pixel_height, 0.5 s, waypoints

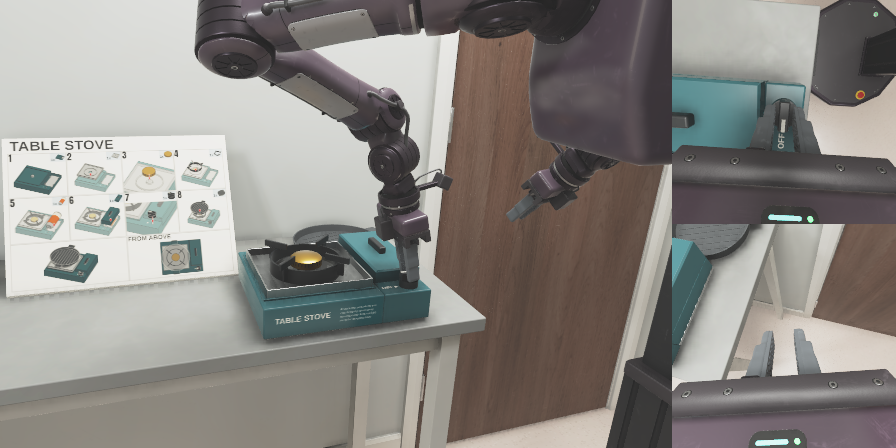R 375 319 1030, -40 77 50, 78 0 62, 22. L 145 386 882, 21 97 8, 32 1 -95, 19. Base. Camera 476, 1 33 95, 100 -4 0

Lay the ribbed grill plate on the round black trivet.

R494204165498510504500 L405251122500500499503 B500500499
